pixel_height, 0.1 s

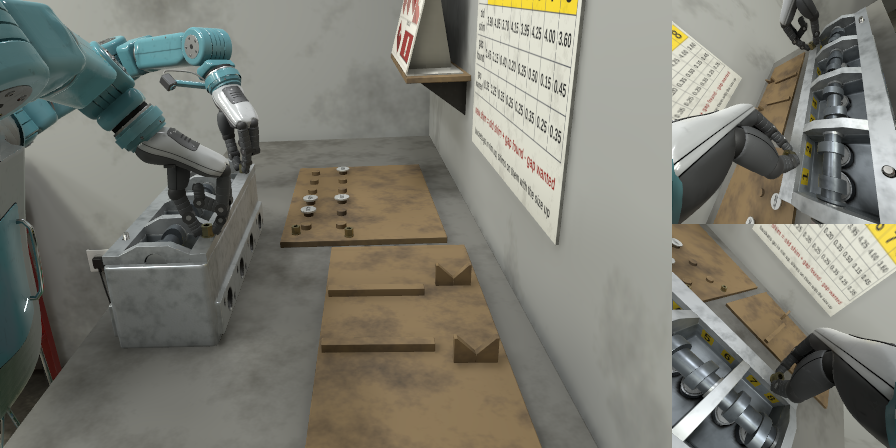R -183 283 709, -1 100 0, 100 1 6, 2, tips 14 35 124, 17 58 125, 6 45 63. L -179 283 995, 0 100 1, -65 -1 76, 1, tips 18 -35 124, 16 -57 125, 7 -44 63. Base. Camera 430, -2 38 93, 100 4 0

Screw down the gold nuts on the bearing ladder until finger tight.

R206224148499548499499t506515495i502485494m500500500 L243163148500554500499t498487495i502515494m500500500 B500500500
